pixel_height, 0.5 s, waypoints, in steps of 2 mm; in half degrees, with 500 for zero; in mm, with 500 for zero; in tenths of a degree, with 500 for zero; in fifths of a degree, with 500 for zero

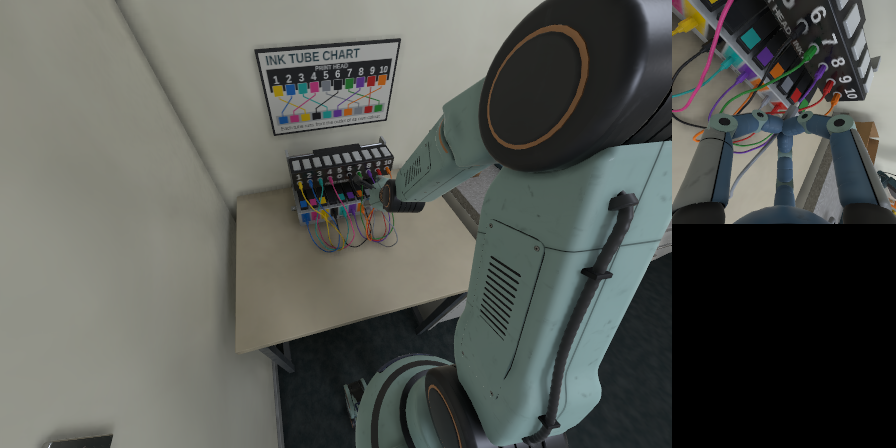R 131 525 539, -6 69 72, 84 -36 41, 0, tips 0 -9 133, 5 3 131, -8 6 133. Base. Head -14 52. Camera 1556, 0 78 62, 100 0 0

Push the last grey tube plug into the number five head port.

R347186511504486500499t500511492i488493490m514490488
